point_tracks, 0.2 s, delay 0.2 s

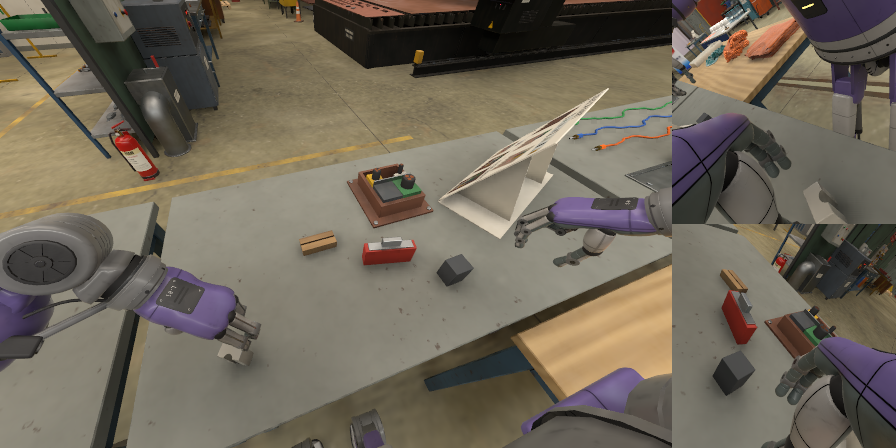R 380 48 414, 0 64 77, -69 -55 46, 47, tips 15 16 124, 24 78 126, 6 78 125, -10 40 66. L -176 175 354, 0 64 77, -99 -12 10, 56, tips 15 -12 124, 24 -82 126, 6 -82 125, -10 -40 66. Base. Head -19 50. Camera 491, 0 -64 -77
0: (599.6, 202.6, 0.322)
1: (561.7, 260.2, 0.398)
2: (521.3, 238.2, 0.429)
3: (0.015, 0.016, 0.124)
4: (0.024, 0.078, 0.126)
5: (0.006, 0.078, 0.125)
6: (-0.010, 0.040, 0.066)
10: (184.5, 307.2, 0.262)
11: (201.1, 330.0, 0.358)
12: (246.1, 338.2, 0.350)
13: (0.015, -0.012, 0.124)
14: (0.024, -0.082, 0.126)
15: (0.006, -0.082, 0.125)
16: (-0.010, -0.040, 0.066)
base: (0.000, 0.000, 0.000)
head: (-0.331, 0.872)

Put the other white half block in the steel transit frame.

0: (598.9, 202.8, 0.323)
1: (561.3, 260.3, 0.399)
2: (521.0, 238.5, 0.430)
3: (0.015, 0.015, 0.124)
10: (184.2, 309.6, 0.263)
11: (201.0, 331.8, 0.359)
12: (245.6, 339.8, 0.351)
14: (0.023, -0.082, 0.126)
head: (-0.329, 0.869)
